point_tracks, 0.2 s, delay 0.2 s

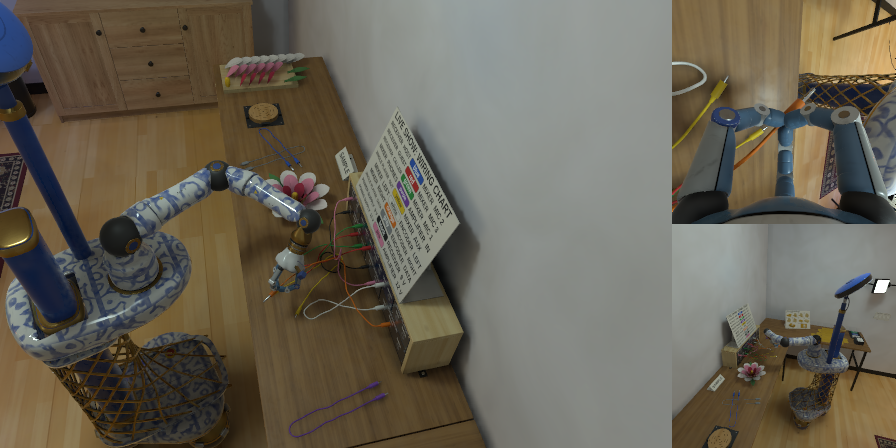R -183 207 1587, -41 86 31, -91 -40 -9, 2, tips 0 -7 132, 7 4 129, -9 7 132. Base. Camera 1430, 5 -67 -74
0: (291.1, 257.0, 1.550)
1: (279.8, 290.4, 1.588)
2: (273.4, 287.7, 1.586)
3: (0.000, -0.007, 0.132)
4: (0.007, 0.004, 0.129)
5: (-0.009, 0.007, 0.132)
base: (0.000, 0.000, 0.000)

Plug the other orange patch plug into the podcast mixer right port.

0: (290.8, 256.2, 1.548)
1: (280.7, 290.5, 1.583)
2: (274.7, 288.4, 1.581)
3: (0.000, 0.000, 0.128)
4: (0.003, 0.002, 0.127)
5: (-0.002, 0.001, 0.126)
